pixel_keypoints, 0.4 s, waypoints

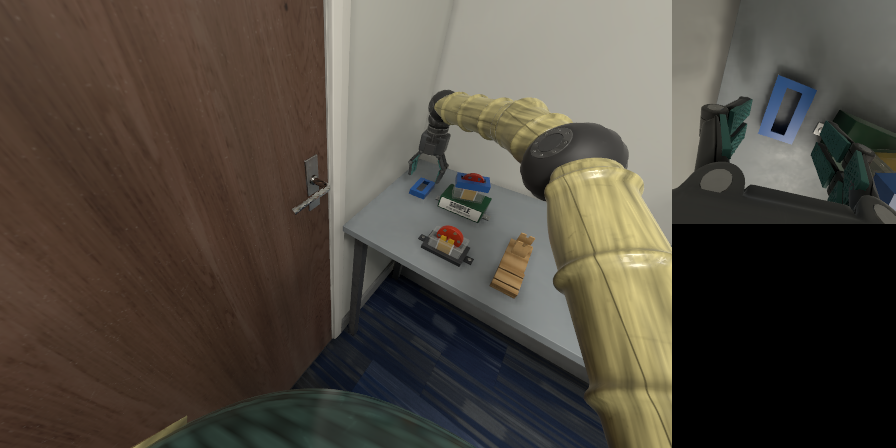R 319 -179 939, -1 74 67, 84 37 -40, 84. Camera 584, 0 -73 -68

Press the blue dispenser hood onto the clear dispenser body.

R595383515573422516601437513
